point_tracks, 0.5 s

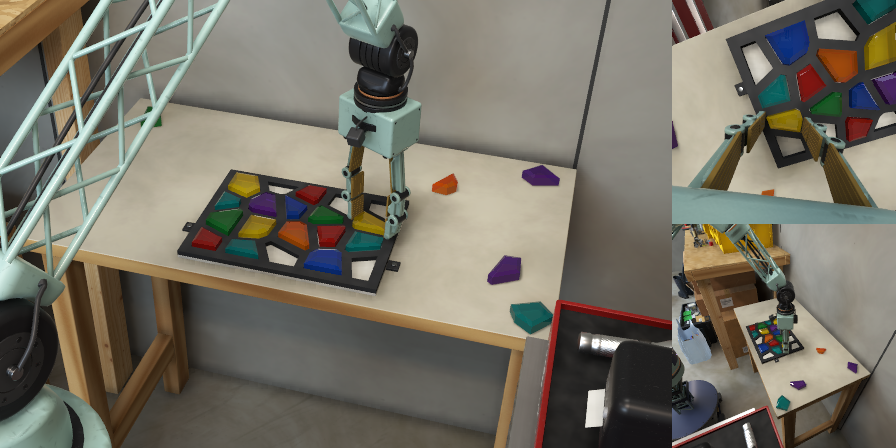R 69 -17 1765, -2 80 60, -74 -42 52, 74. Camera 1935, 2 -80 -60
0: (375.9, 158.2, 1.692)
1: (392.8, 224.5, 1.740)
2: (353.3, 203.1, 1.789)

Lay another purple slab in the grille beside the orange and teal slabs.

0: (378.1, 149.2, 1.680)
1: (394.9, 216.1, 1.728)
2: (355.2, 194.9, 1.777)
